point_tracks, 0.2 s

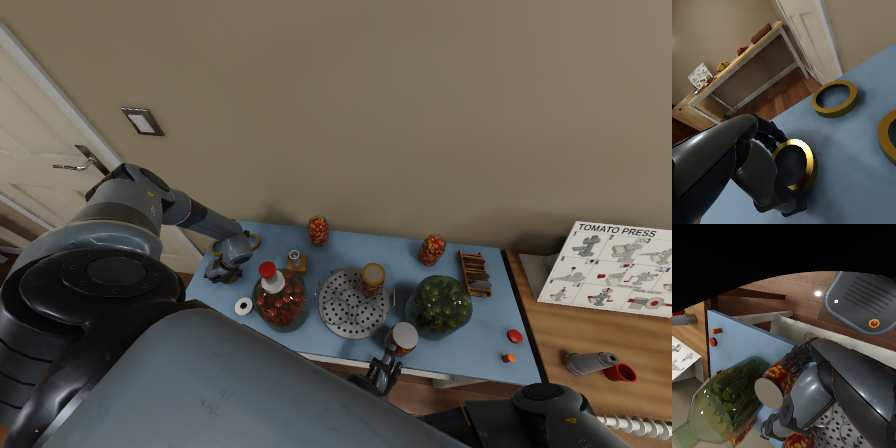R 144 332 605, 61 -57 55, 19 78 60, 77, tips 17 0 124, 28 94 125, 6 94 125, -13 40 67. L -396 186 883, 0 60 80, 100 -5 4, 69, tips 17 -3 124, 28 -91 125, 6 -85 125, -13 -40 66. Base. Head 25 53. Camera 834, 0 -60 -80
0: (366.4, 402.7, 0.540)
1: (391.4, 346.6, 0.576)
2: (393.5, 364.3, 0.634)
3: (0.017, 0.000, 0.124)
4: (0.028, 0.094, 0.125)
5: (0.006, 0.094, 0.125)
6: (-0.013, 0.040, 0.067)
10: (212.9, 258.3, 0.787)
11: (238.5, 273.5, 0.885)
12: (213.8, 274.8, 0.882)
13: (0.017, -0.003, 0.124)
14: (0.028, -0.091, 0.125)
15: (0.006, -0.085, 0.125)
16: (-0.013, -0.040, 0.066)
base: (0.000, 0.000, 0.000)
head: (0.435, 0.926)

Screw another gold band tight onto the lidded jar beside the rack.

0: (374.3, 409.3, 0.538)
1: (387.7, 345.4, 0.582)
2: (400.3, 369.9, 0.637)
3: (0.017, -0.011, 0.123)
4: (0.028, 0.103, 0.125)
5: (0.006, 0.105, 0.125)
10: (213.1, 258.4, 0.788)
11: (236.2, 273.6, 0.885)
12: (216.9, 274.7, 0.883)
13: (0.019, -0.041, 0.119)
14: (0.027, -0.075, 0.125)
15: (0.006, -0.073, 0.123)
16: (-0.013, -0.040, 0.063)
base: (0.000, 0.000, -0.001)
